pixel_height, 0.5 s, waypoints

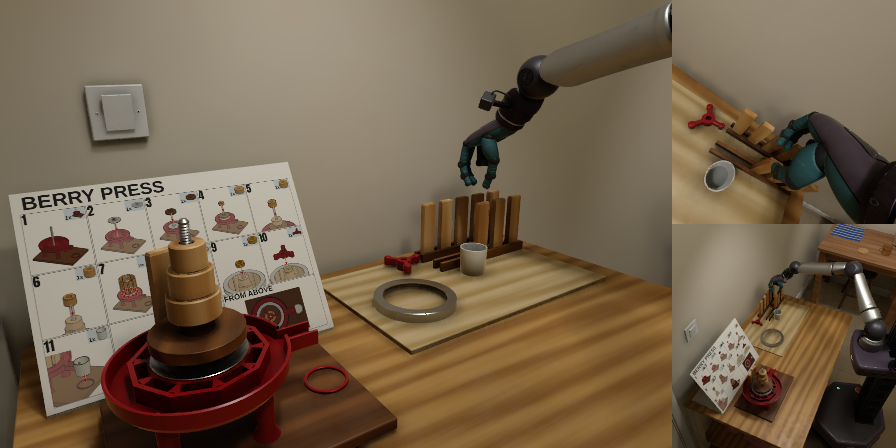R 295 213 991, -1 100 0, -52 0 86, 27, tips 15 26 124, 24 68 125, 7 68 125, -10 40 66, -21 39 60. Base. Camera 402, -1 29 96, 100 3 0

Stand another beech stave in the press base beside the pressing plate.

R483186173500502500501t500500500i500500500m500500500r500500500l501500499 B500500500
